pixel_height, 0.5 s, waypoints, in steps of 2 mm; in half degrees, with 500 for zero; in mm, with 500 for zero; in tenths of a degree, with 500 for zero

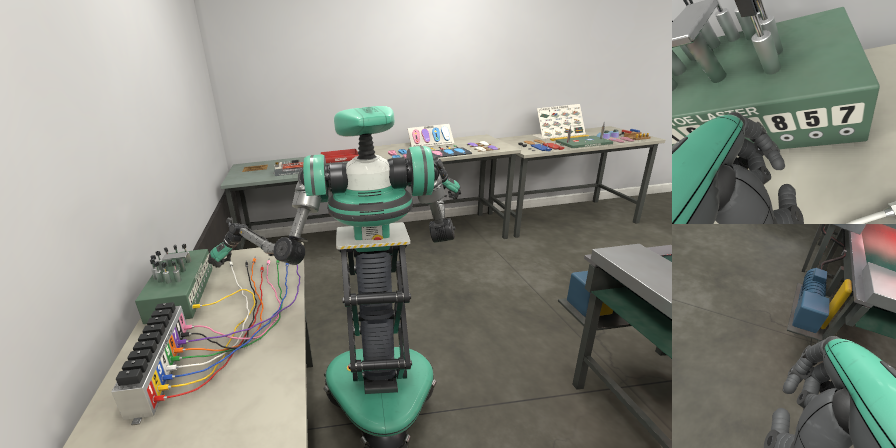R 495 732 1862, -9 94 32, 99 12 -8, 7, tips 18 31 106, 18 63 108, 6 43 74, -10 40 66, -22 39 60. L -609 868 1615, -11 94 33, 91 -4 42, 7, tips 18 -31 106, 18 -63 108, 7 -43 74, -10 -40 66, -21 -39 59. Base. Camera 1766, -4 40 91, 100 9 0

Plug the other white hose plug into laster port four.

R447197517500500500501t500500501i500500500m500500500r500500499l500500500 L229261427498557503500t500500500i500500500m500500500r500500500l501500500 B500500500
